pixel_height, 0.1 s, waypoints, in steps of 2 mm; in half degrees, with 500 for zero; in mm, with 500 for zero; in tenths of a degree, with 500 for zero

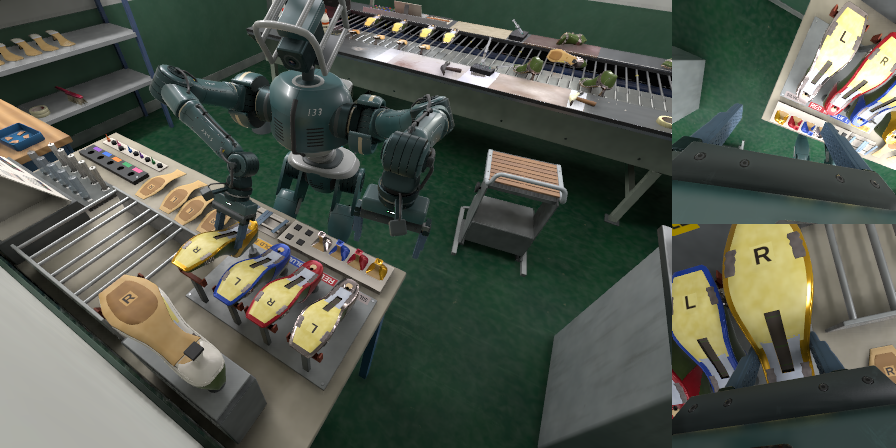R -273 668 573, -27 87 -41, -85 -1 53, 63. L 114 494 420, 0 100 0, -94 0 35, 110. Base. Camera 1620, 2 72 69, 100 -3 0

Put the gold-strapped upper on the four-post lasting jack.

R229242468500500499489 L385241563500500500500 B500500500
